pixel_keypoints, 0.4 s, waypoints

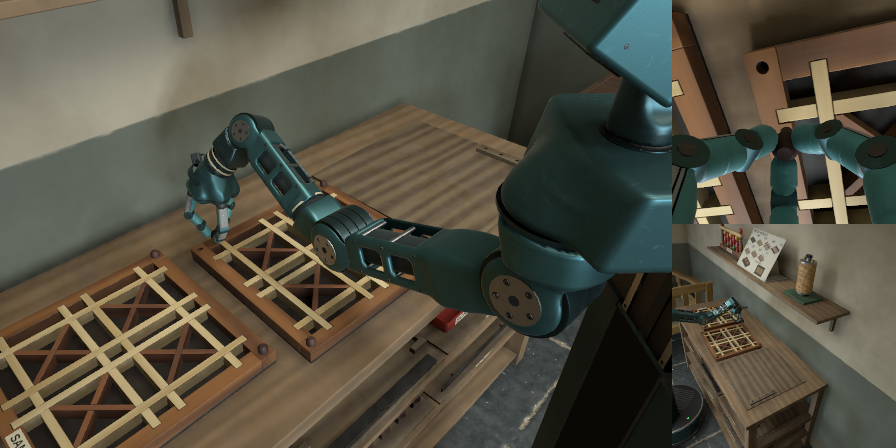R -247 15 1066, -12 80 59, 99 8 9, 12, tips 0 -14 151, 13 7 152, -13 7 152. Base. Camera 745, 0 -80 -60

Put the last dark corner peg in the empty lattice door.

R376437501374510501384511500t500513493i481489488m517490489 B500500502
